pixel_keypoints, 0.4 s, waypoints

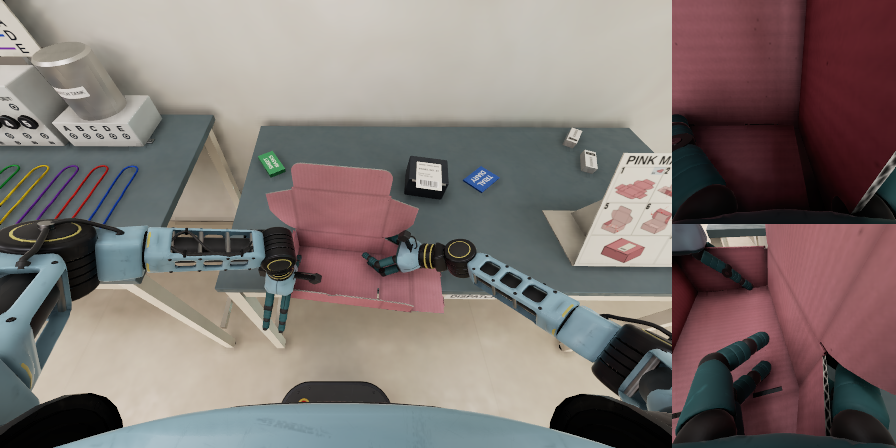R 97 75 720, -82 -1 57, 35 -79 51, 30, tips 19 -23 131, 19 23 131, -19 23 131, -19 -23 131. L -135 174 691, -10 57 82, -14 81 -58, 112, tips 19 94 113, 19 -95 112, -19 -94 114, -19 95 113. Base. Head 0 55. Camera 1464, 0 -58 -82

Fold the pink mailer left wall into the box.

R577550510532555514536536508t500500500i500498500m500497499r500482504 L443571523441639515452568518t500500499i500502501m500499499r500500500 B500500500 E501500
